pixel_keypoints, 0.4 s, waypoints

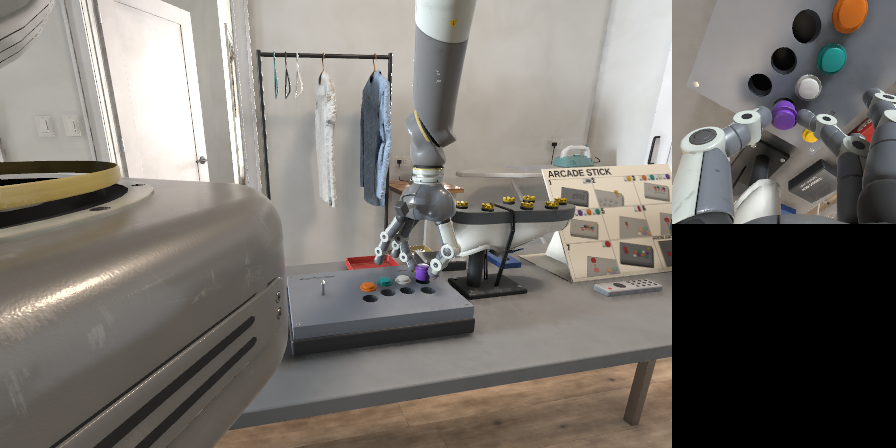R 184 85 717, 2 96 27, -68 -18 71, 27, tips 0 -26 175, 30 95 176, 0 24 177, -30 95 176. Base. Camera 377, -2 -96 -27

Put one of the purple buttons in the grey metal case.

R588486506591570513579564499t500506498i500500500m500492497r500500500
